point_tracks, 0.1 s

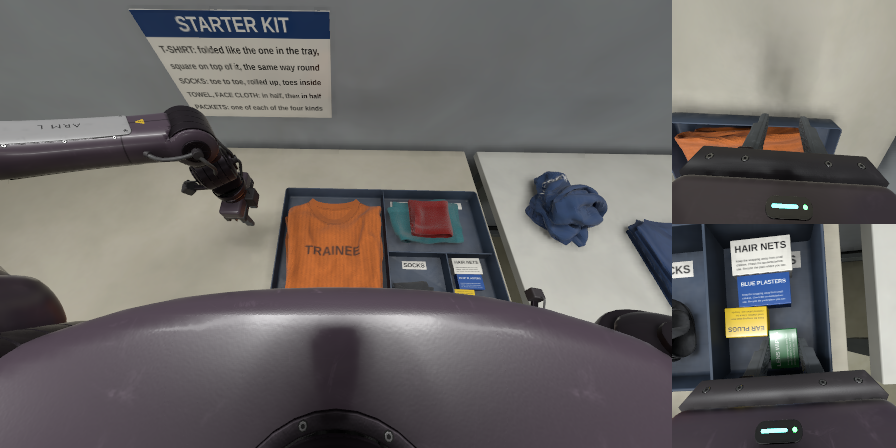R 421 245 622, 0 5 100, 100 1 0, 39. L -236 -29 625, -1 38 92, 3 -92 38, 44. Base. Head 0 63. Camera 694, 0 -45 -89
0: (522.6, 329.7, 0.502)
1: (475.8, 311.3, 0.622)
2: (497.1, 311.4, 0.622)
10: (232.6, 190.4, 0.514)
11: (252.3, 202.5, 0.637)
12: (248.4, 223.1, 0.613)
base: (0.000, 0.000, 0.000)
head: (-0.001, 1.100)

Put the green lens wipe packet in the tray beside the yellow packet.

0: (522.5, 329.7, 0.502)
1: (473.1, 311.2, 0.622)
2: (499.8, 311.4, 0.622)
10: (232.5, 190.4, 0.514)
11: (252.3, 202.4, 0.637)
12: (248.4, 223.1, 0.613)
head: (0.001, 1.099)
